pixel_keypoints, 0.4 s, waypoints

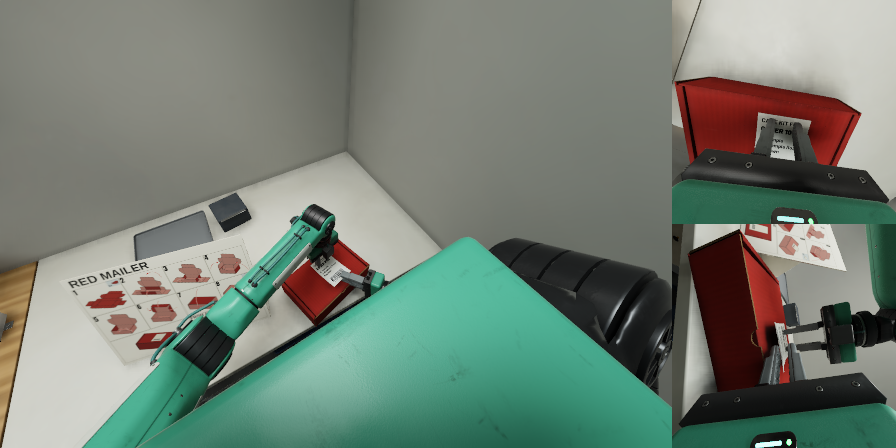R 30 166 756, -88 -25 40, -13 -70 -71, 12. L -47 118 802, 0 61 79, 71 -56 43, 26. Base. Head -32 53. Camera 802, 0 -61 -80

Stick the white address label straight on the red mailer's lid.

R556614485520597490519591500 L483522502490546502480559502 B500500500
